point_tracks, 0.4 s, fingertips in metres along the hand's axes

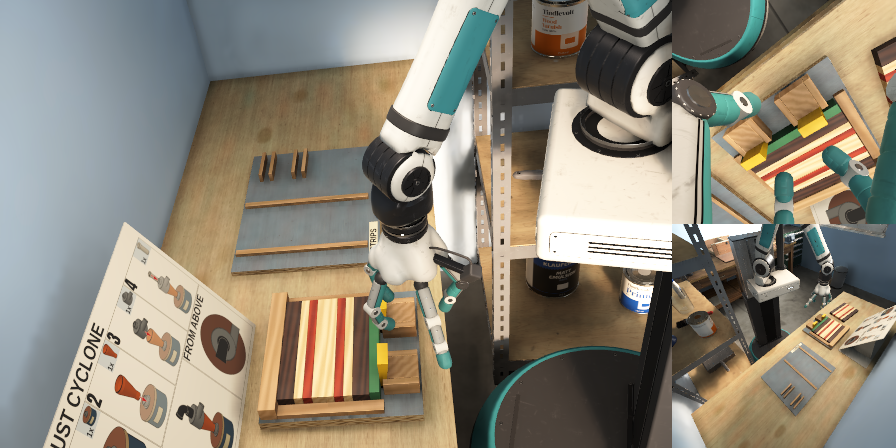R 111 117 1083, 14 74 66, -99 8 12, 70, tips 0 -43 145, 112 -37 129, 25 35 145, -26 35 145, -113 -37 129. Base. Camera 985, -14 -74 -66
0: (406.0, 244.4, 1.005)
1: (444.3, 303.0, 1.078)
2: (381.1, 307.3, 1.089)
3 thumb: (0.000, -0.043, 0.145)
4 index: (0.112, -0.037, 0.129)
5 middle: (0.025, 0.035, 0.145)
6 ring: (-0.026, 0.035, 0.145)
7 little: (-0.113, -0.037, 0.129)
base: (0.000, 0.000, 0.000)

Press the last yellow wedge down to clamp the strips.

done
